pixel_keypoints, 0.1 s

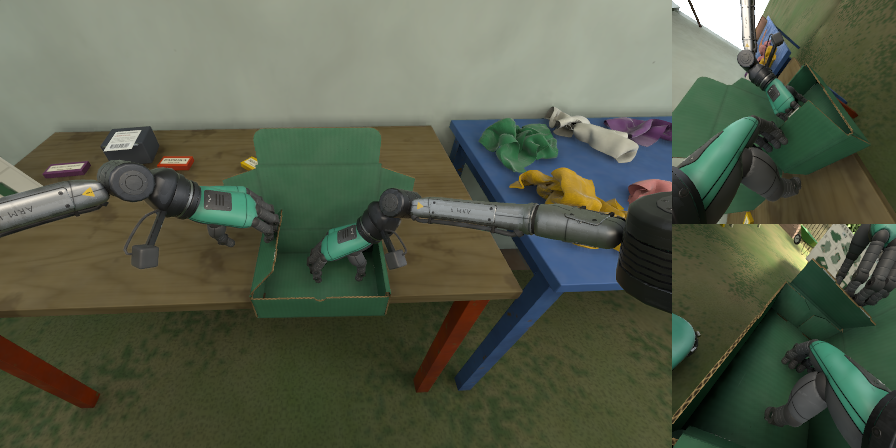R 6 111 653, -1 70 72, -100 -1 0, 70, tips 15 4 124, 21 90 125, 4 89 125, -12 90 121, -28 92 108. L -162 27 568, 2 45 89, -98 17 -7, 54, tips 15 -12 124, 21 -80 125, 4 -82 125, -13 -83 122, -27 -84 109. Base. Head -2 40. Camera 1336, 0 -71 -71

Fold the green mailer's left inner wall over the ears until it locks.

R503526513520581510485582510t500507501i500500500m499502502r500500500l500501500 L401485524401525531442520524t500501500i500496500m500500500r500500500l500499500 B500500500
